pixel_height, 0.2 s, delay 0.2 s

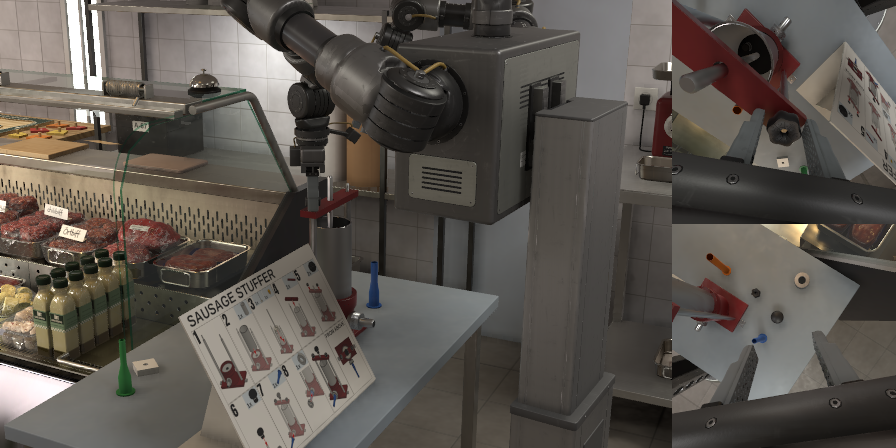R 59 429 2193, -36 93 -11, -30 0 95, 60. L -48 512 1823, 0 100 0, 5 0 -100, 42. Base. Camera 842, 0 29 96, 100 0 0

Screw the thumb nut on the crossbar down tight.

R360125413 L312201329500391500500 B500500500
